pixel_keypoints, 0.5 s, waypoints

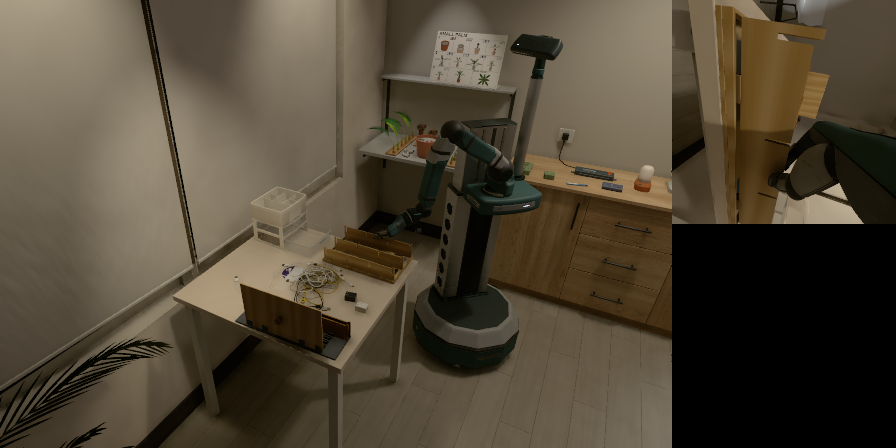R 183 53 2034, -79 29 54, -42 38 -82, 0, tips 18 38 124, 19 52 126, 7 45 63. Base. Camera 1151, 0 -86 -51

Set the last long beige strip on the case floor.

R562507497539517496538520496t503513495i501486494m500500500 B499500500
